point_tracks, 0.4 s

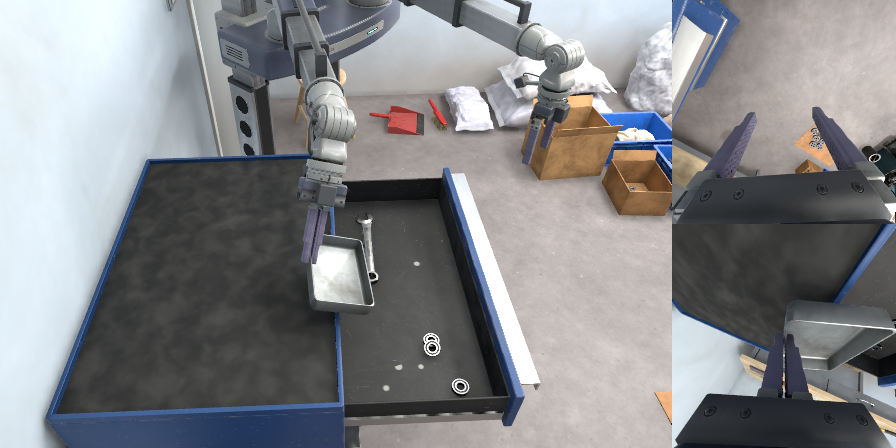R -48 58 930, -19 98 12, 94 15 30, 2. L 483 -177 1245, 1 73 68, 68 -51 53, 80. Camera 1720, -1 -73 -68
0: (320.9, 190.0, 0.916)
1: (302.6, 254.6, 0.927)
2: (314.5, 256.2, 0.933)
10: (548.1, 105.7, 1.163)
11: (544.5, 141.0, 1.272)
12: (524.9, 158.9, 1.218)

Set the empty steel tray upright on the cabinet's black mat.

0: (258.3, 189.0, 0.925)
1: (252.0, 254.6, 0.941)
2: (263.2, 255.0, 0.940)
10: (548.1, 105.5, 1.163)
11: (544.5, 140.9, 1.271)
12: (524.9, 158.7, 1.218)
